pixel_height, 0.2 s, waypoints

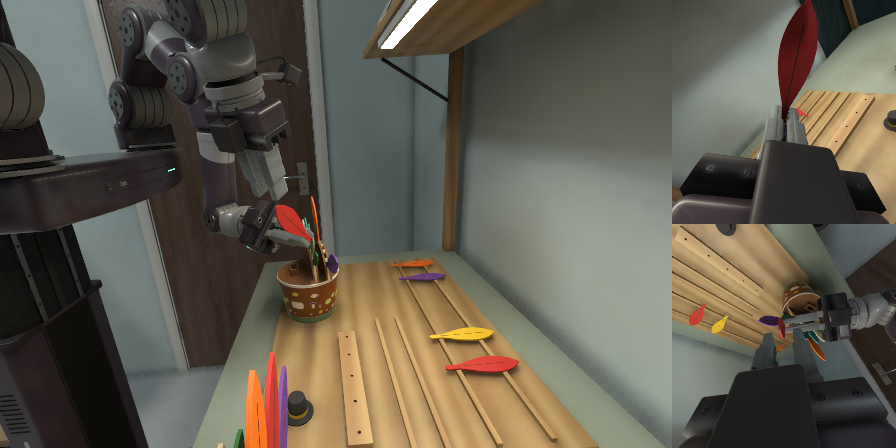R -104 81 463, 10 93 35, -85 -10 52, 24. L -72 189 546, 84 7 -54, -42 71 -56, 8. Base. Camera 413, -2 30 96, 100 6 0

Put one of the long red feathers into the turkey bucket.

R269189327 L302236223500500500492 B500500500
